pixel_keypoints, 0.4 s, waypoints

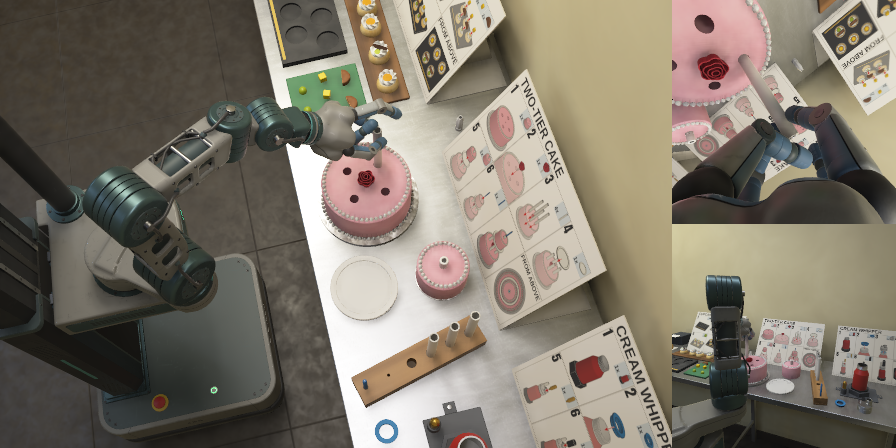R 75 -173 1427, 73 -1 68, 56 -56 -61, 14, tips 0 28 121, 15 0 160, 0 62 157, -16 0 161. Base. Camera 2286, -7 -39 -92

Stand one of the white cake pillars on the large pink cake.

R493366511533379509541365512t500500501i489500495m500500500r512500495 B500500500
